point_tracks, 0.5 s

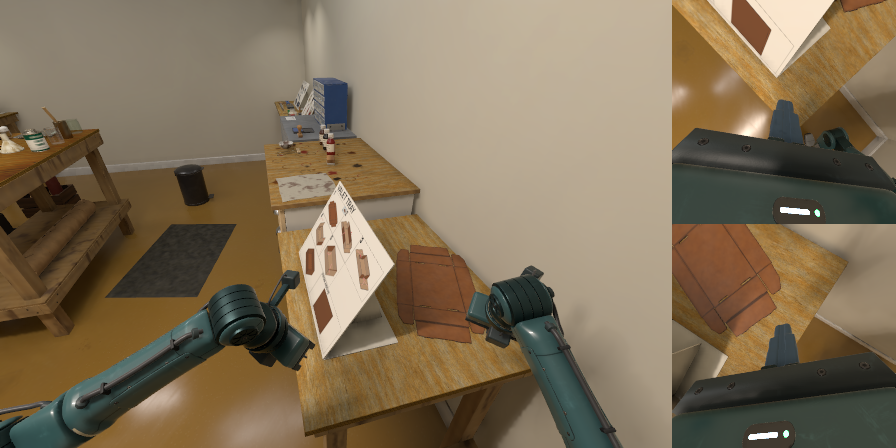R 320 216 577, 27 52 81, 84 29 -46, 0. L -65 231 532, 31 54 78, 76 35 -55, 0. Base. Head 8 32. Camera 631, 0 -85 -53
0: (505.2, 314.3, 0.479)
1: (486.8, 327.0, 0.581)
2: (497.6, 331.5, 0.572)
10: (269.2, 330.1, 0.439)
11: (304.3, 349.2, 0.527)
12: (296.9, 342.9, 0.538)
base: (0.000, 0.000, 0.000)
head: (0.146, 0.563)

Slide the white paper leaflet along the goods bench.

0: (505.1, 314.3, 0.479)
1: (486.7, 327.0, 0.582)
2: (497.5, 331.5, 0.573)
10: (269.2, 330.0, 0.439)
11: (304.5, 349.2, 0.527)
12: (296.7, 342.7, 0.538)
base: (0.036, -0.079, 0.163)
